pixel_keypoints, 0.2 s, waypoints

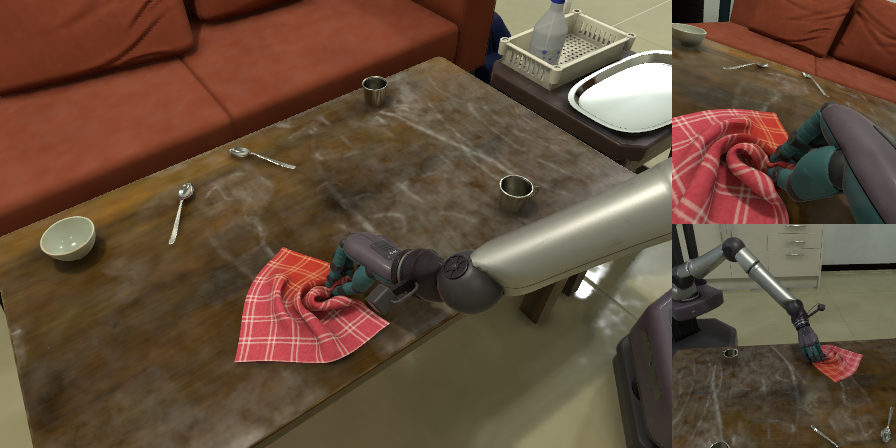R 0 91 755, -45 55 71, -47 -82 33, 0, tips 17 36 125, 21 51 126, 5 49 126, -12 50 120, -27 49 109. Camera 639, -5 -67 -74

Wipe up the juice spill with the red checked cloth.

R528508534495577532489560532t502532485i498480491m500492495r500500500
